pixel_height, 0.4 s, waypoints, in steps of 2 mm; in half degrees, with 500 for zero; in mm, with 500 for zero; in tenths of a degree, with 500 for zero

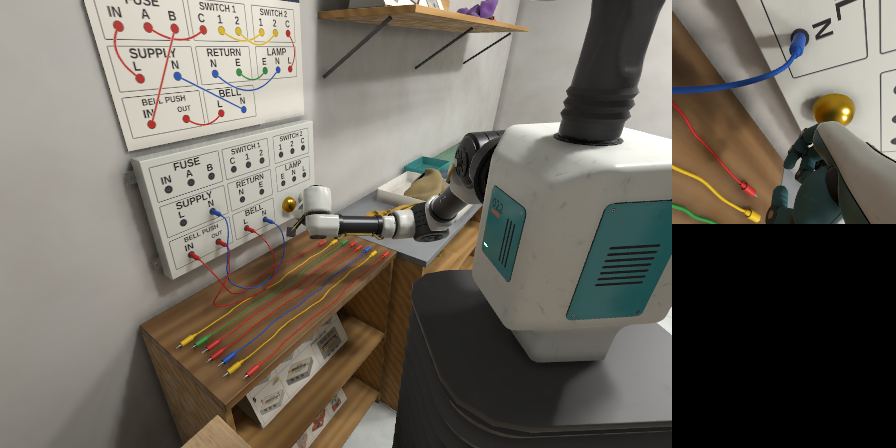R -75 512 943, 30 84 44, -72 -10 68, 10, tips 18 29 107, 18 65 108, 7 43 74, -10 40 66, -21 39 59. Base. Camera 1404, 0 47 88, 100 0 0

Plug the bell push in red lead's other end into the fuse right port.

R319234422503490488499t500500500i500499500m500500500r500500499l500500500 B500500500
